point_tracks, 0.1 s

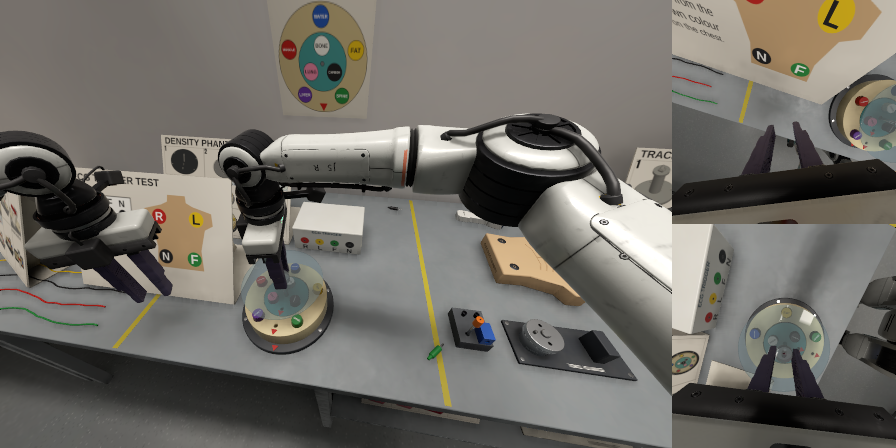R -113 108 468, 0 75 66, 7 66 -75, 29. L -348 126 425, 0 75 66, 95 -21 24, 33. Base. Head 0 41. Camera 513, 0 -75 -66
0: (270.0, 233.0, 0.389)
1: (282.1, 265.1, 0.487)
2: (279.4, 284.6, 0.450)
10: (109.9, 246.1, 0.346)
11: (167.4, 285.7, 0.431)
12: (135.2, 293.7, 0.418)
base: (0.000, 0.000, 0.000)
head: (0.000, 0.720)

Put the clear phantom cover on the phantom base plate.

0: (269.6, 235.7, 0.391)
1: (282.0, 269.1, 0.485)
2: (280.1, 283.6, 0.458)
10: (109.8, 246.2, 0.346)
11: (167.4, 285.7, 0.431)
12: (135.2, 293.7, 0.418)
head: (-0.002, 0.721)
